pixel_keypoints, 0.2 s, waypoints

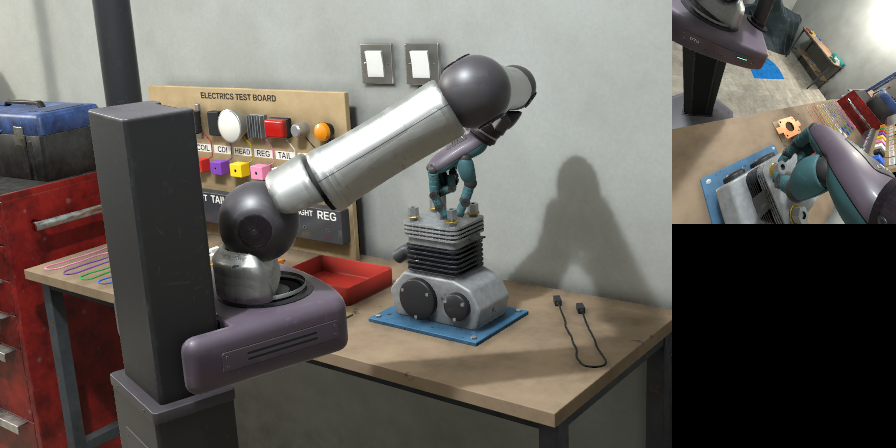R 204 -24 1671, 8 96 27, -99 4 13, 4, tips 15 33 123, 16 60 125, 6 46 63, -10 43 56, -22 42 51. Base. Camera 1451, -7 -96 -26

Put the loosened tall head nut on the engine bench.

R611377501619477502609478499t502514495i502483493m500499501r500499500l501500500 B500500500
